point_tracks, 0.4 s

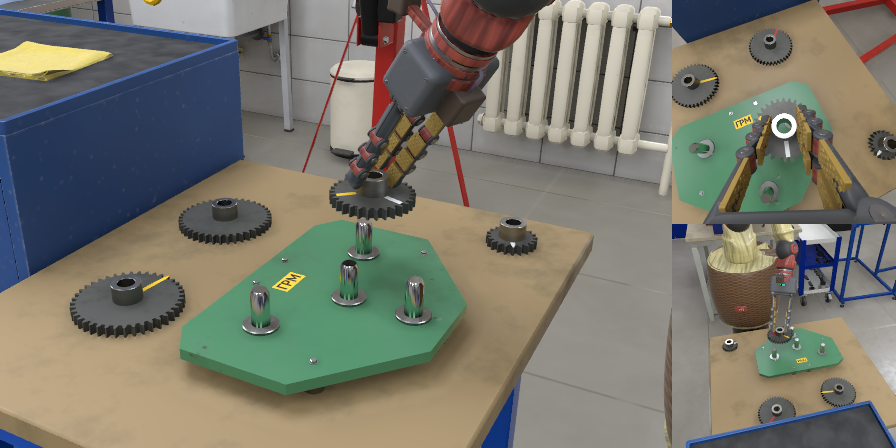R 43 -62 884, -37 53 76, 77 -28 57, 33. Camera 480, 0 -90 -43
0: (425.8, 91.9, 0.792)
1: (356.4, 171.2, 0.868)
2: (393.1, 159.4, 0.899)

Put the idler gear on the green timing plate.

0: (420.0, 135.2, 0.759)
1: (349.4, 216.8, 0.829)
2: (360.8, 209.6, 0.845)
